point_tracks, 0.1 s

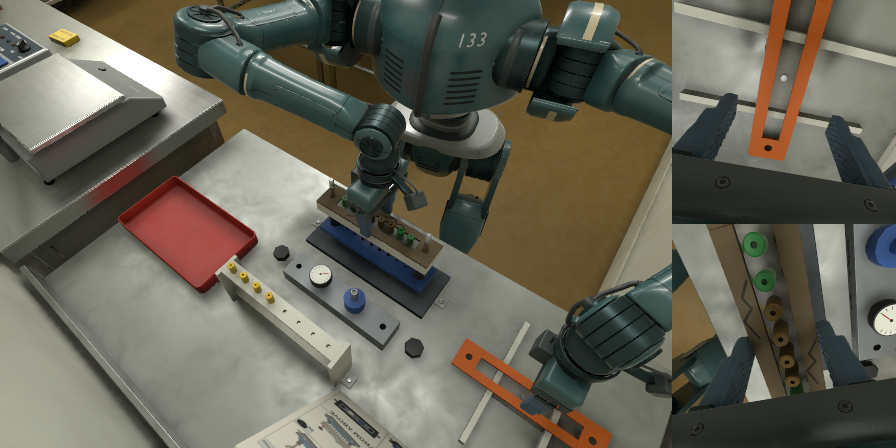R 75 -9 721, 6 58 81, -63 65 -42, 56. L 309 236 583, 4 58 81, -63 64 -43, 79. Base. Camera 730, -6 -59 -81
0: (377.1, 173.6, 0.623)
1: (387.2, 204.9, 0.737)
2: (363.1, 231.5, 0.705)
10: (578.6, 356.1, 0.486)
11: (527.5, 408.8, 0.562)
12: (554.3, 354.6, 0.605)
base: (0.000, 0.000, 0.000)

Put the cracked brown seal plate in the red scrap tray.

0: (377.2, 173.5, 0.623)
1: (385.6, 206.6, 0.734)
2: (364.9, 229.4, 0.707)
